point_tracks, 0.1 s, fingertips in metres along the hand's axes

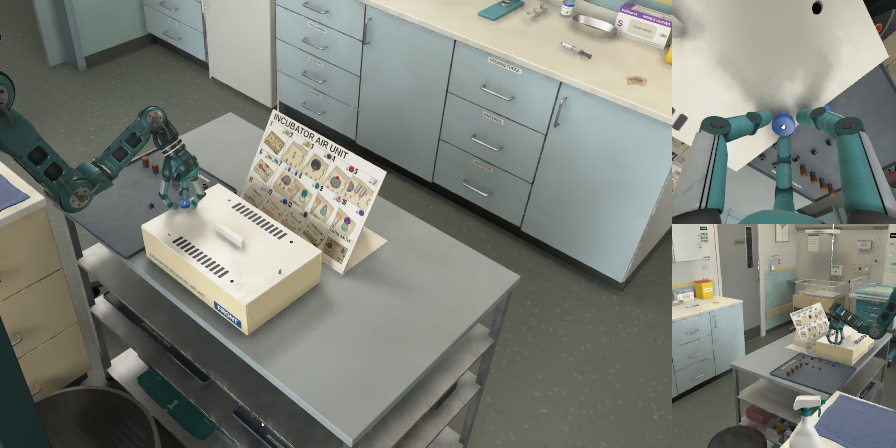R -404 -60 1870, -4 76 65, -90 -31 31, 34, tips 0 -26 152, 22 13 152, -21 12 152. Base. Camera 1308, 4 -76 -65
0: (179.0, 163.7, 1.792)
1: (191.9, 203.5, 1.861)
2: (175.2, 197.3, 1.878)
3 thumb: (0.000, -0.026, 0.152)
4 index: (0.022, 0.013, 0.152)
5 middle: (-0.021, 0.012, 0.152)
base: (0.000, 0.000, 0.000)

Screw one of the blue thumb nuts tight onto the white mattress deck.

0: (178.5, 160.8, 1.786)
1: (194.3, 200.5, 1.857)
2: (172.1, 195.0, 1.871)
3 thumb: (0.000, -0.032, 0.152)
4 index: (0.027, 0.015, 0.153)
5 middle: (-0.027, 0.015, 0.152)
